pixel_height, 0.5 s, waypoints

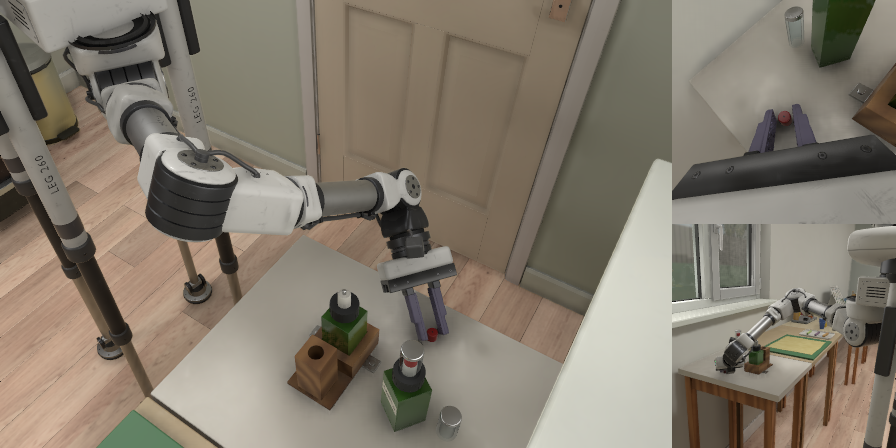R 142 761 502, 24 63 -74, -95 1 -30, 24. Base. Camera 780, -1 72 69, 100 1 0

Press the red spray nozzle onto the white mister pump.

R431324031500500500476 B500500500
